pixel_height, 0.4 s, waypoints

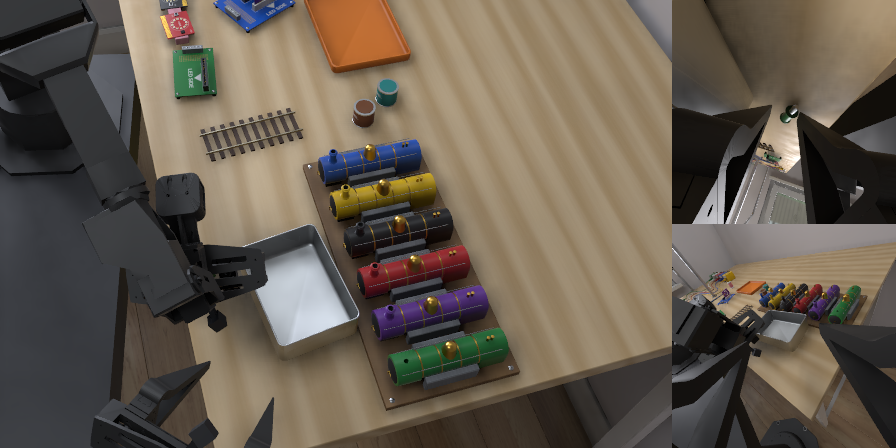R -61 669 259, 42 36 83, 88 6 -48, 66. L -112 819 476, 6 80 60, -99 14 -9, 26. Camera 836, 4 83 55, 100 -5 0

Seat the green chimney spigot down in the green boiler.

R232393166499500500500 L208267017486516511500
